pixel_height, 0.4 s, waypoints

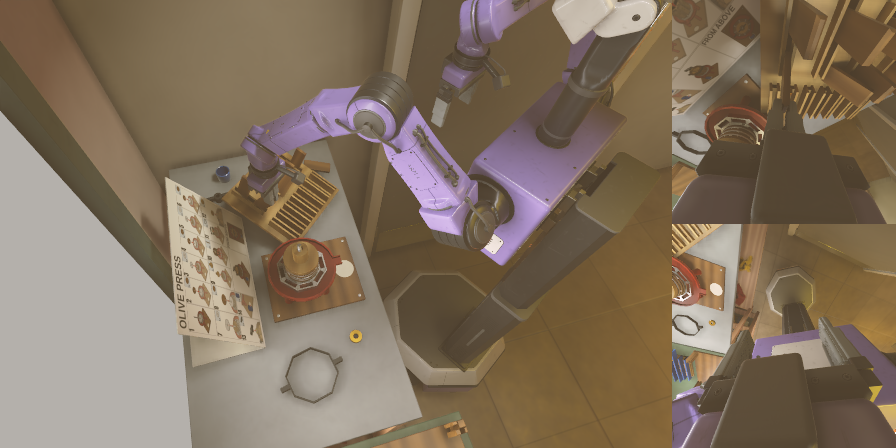R 274 653 703, 0 100 0, 70 0 71, 94. L -156 908 628, -2 100 1, 53 0 85, 8. Base. Camera 1085, 2 86 52, 100 -2 0

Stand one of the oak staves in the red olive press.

R452107432500500500500 L281211190500453497492 B500500501
